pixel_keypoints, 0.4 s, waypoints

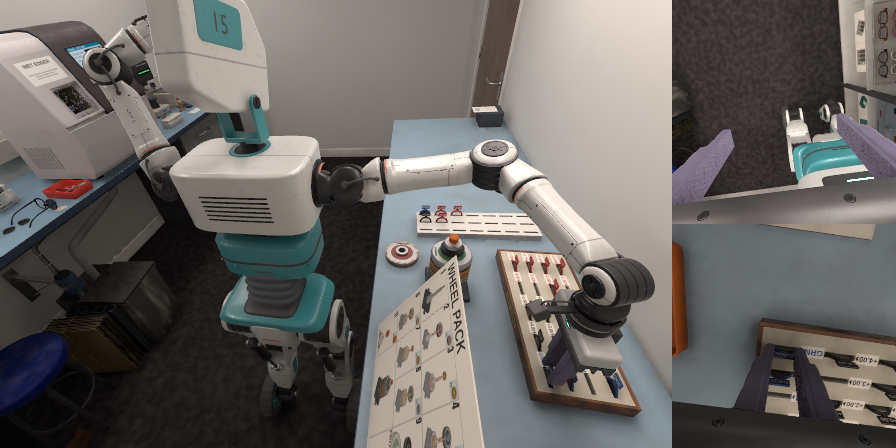R 421 282 595, 11 77 62, 21 -63 75, 25. L -319 -385 962, 11 78 62, 97 4 -22, 128. Base. Camera 700, -11 -77 -62

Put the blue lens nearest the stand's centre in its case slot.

R739665500720737493711695506 L385252500 B500500500
